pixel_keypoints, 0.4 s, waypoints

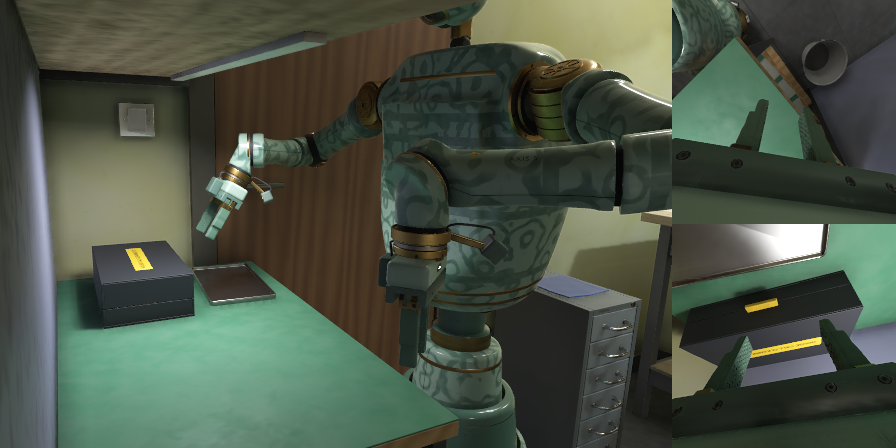R -293 14 1177, -48 88 -7, 46 18 -87, 78. L 95 153 636, -3 98 19, -38 16 -91, 36. Base. Camera 404, 3 -98 -19

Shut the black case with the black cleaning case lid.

R396436498366501499376512498 L582543500 B500500500
